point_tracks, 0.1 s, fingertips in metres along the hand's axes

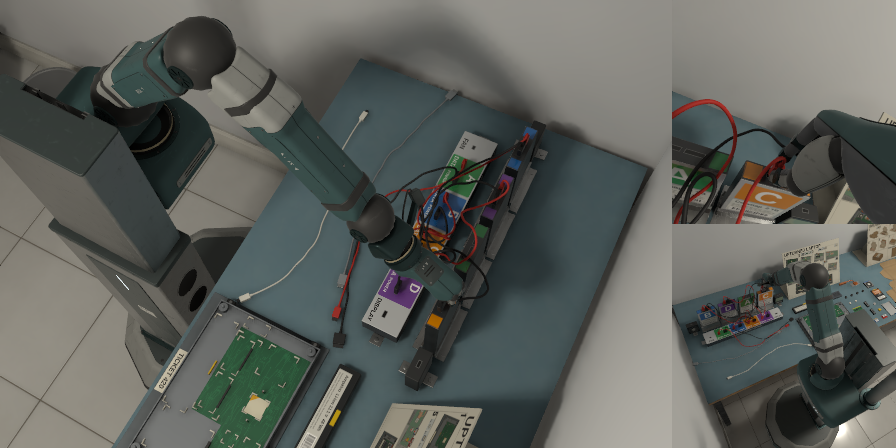R 194 116 1332, 25 33 91, 69 60 -41, 0, tips 13 38 124, 17 55 126, 7 46 63. Base. Camera 1431, -7 -44 -89
0: (437.8, 270.8, 1.223)
1: (442.5, 286.3, 1.336)
2: (451.2, 293.6, 1.328)
3 thumb: (0.013, 0.038, 0.124)
4 index: (0.017, 0.055, 0.126)
5 middle: (0.007, 0.046, 0.063)
base: (0.000, 0.000, 0.000)

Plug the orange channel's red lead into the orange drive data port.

0: (437.8, 271.7, 1.226)
1: (442.5, 287.0, 1.339)
2: (451.1, 294.3, 1.331)
3 thumb: (0.017, 0.051, 0.120)
4 index: (0.019, 0.041, 0.121)
5 middle: (0.007, 0.045, 0.062)
